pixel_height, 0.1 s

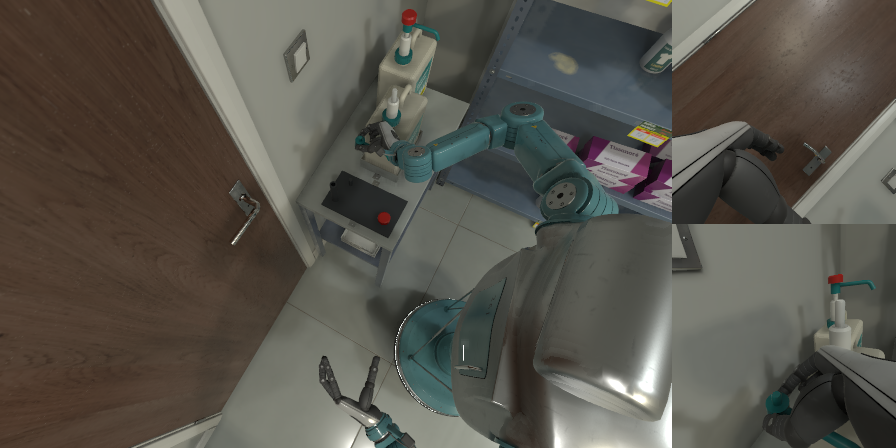R 17 857 568, -74 64 19, 23 -2 97, 10, tips 17 30 123, 18 65 125, 7 45 63. L -20 870 -11, -1 -7 100, 99 12 2, 96, tips 15 12 123, 21 -106 124, 4 -106 125. Base. Camera 1131, -6 93 35, 100 6 0

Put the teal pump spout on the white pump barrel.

R365128324500500500490t503529488i502470487m500500500 L350361261
